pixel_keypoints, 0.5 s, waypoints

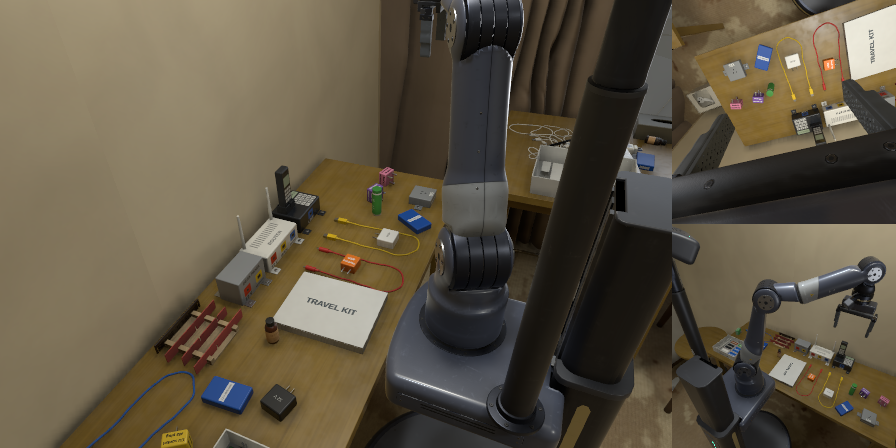R 209 -389 1040, 4 80 60, -41 56 -72, 110. Base. Camera 894, -4 -80 -60

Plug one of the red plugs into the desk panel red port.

R581185527583261508572281544 B500500500
